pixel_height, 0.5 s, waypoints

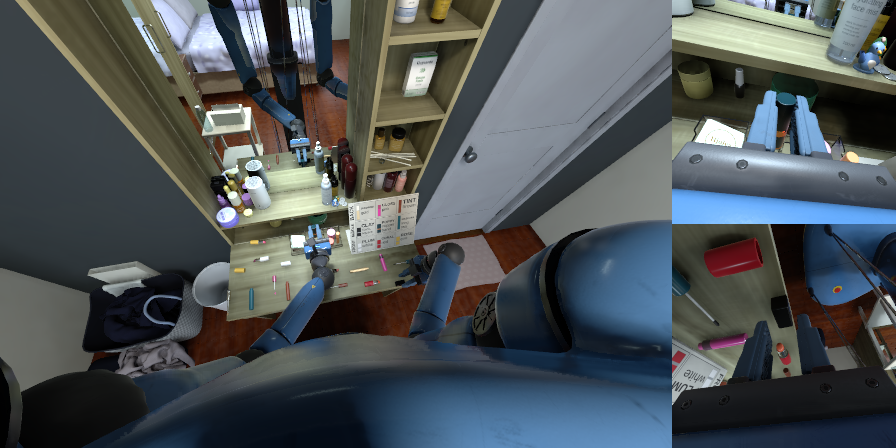R 264 847 279, -43 90 -7, 16 0 -99, 29. L -87 765 456, -20 20 96, 98 -1 21, 19. Base. Camera 893, 0 85 53, 100 0 0

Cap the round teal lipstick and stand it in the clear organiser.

R404279046500499499500 L313230117501500501481 B500500500
